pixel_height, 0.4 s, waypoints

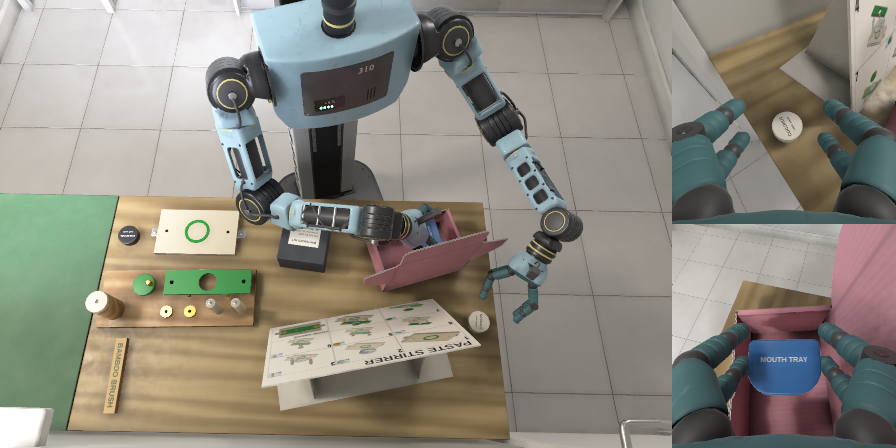R 240 1002 389, 69 70 17, 23 1 -97, 62, tips 19 -39 131, 19 39 131, -19 43 131, -19 -43 131. L 385 1026 224, -48 59 -65, -80 0 59, 70, tips 19 43 131, 19 -43 131, -19 -43 131, -19 43 131. Base. Camera 1136, 0 93 38, 100 0 0

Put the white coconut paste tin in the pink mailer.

R446231132500494497499t500501500i500500500m500468494r500532494 L500302110500499499501t500501500i500500500m500500500r500500500 B500500500
